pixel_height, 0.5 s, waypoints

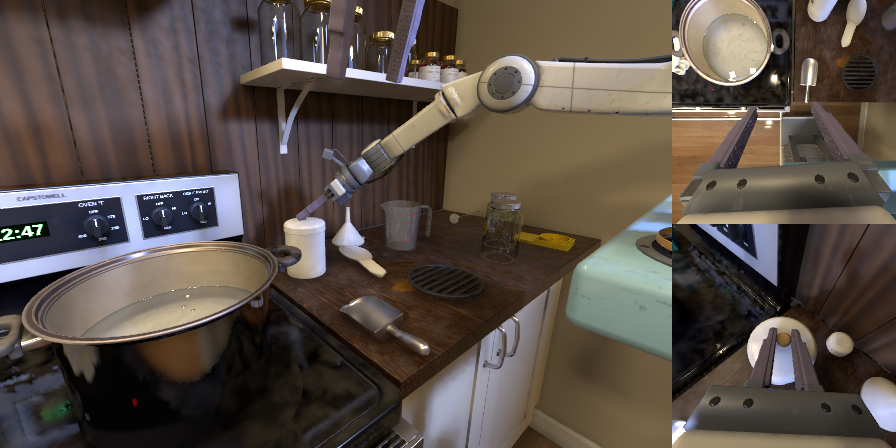R -90 193 794, -78 61 15, 19 0 98, 20. L 35 -69 350, -17 95 28, 73 -7 68, 80. Camera 355, 0 27 96, 100 1 0

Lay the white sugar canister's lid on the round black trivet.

R303204188500500499481 L368067424
